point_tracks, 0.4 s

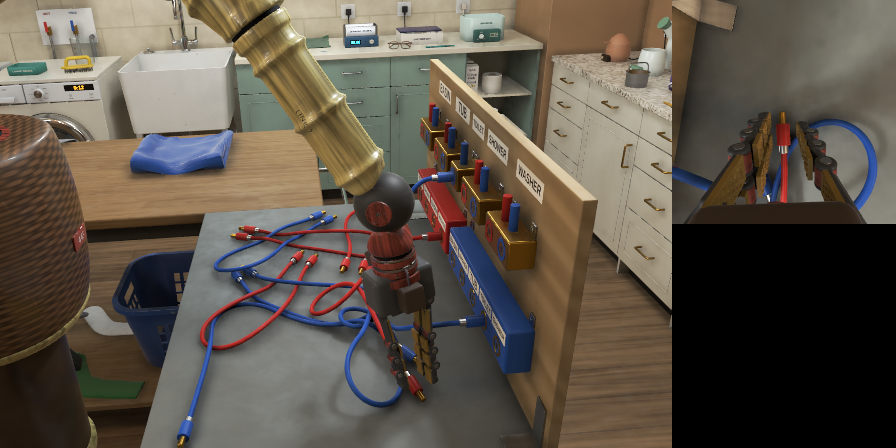R 118 222 938, 19 91 38, -91 31 -29, 29. Base. Camera 664, -4 -90 -44
0: (400.7, 301.6, 0.893)
1: (426.9, 363.5, 0.945)
2: (398.8, 375.8, 0.931)
base: (0.000, 0.000, 0.000)

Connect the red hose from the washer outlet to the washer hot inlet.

0: (399.8, 310.4, 0.906)
1: (427.3, 370.6, 0.958)
2: (397.9, 383.8, 0.943)
